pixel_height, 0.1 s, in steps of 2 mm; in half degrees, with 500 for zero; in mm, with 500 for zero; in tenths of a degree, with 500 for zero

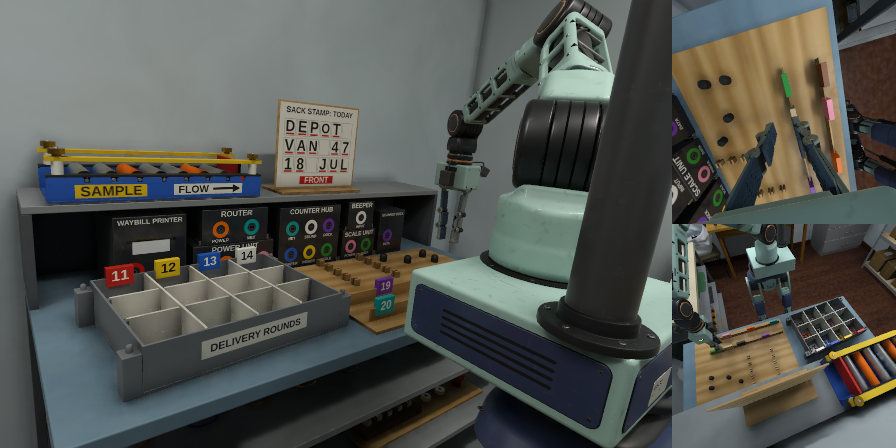R 319 253 1091, 0 100 0, 61 0 -79, 30. Base. Camera 1171, 2 23 97, 100 -9 0

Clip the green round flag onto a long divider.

R462237452500501500503 B500500500
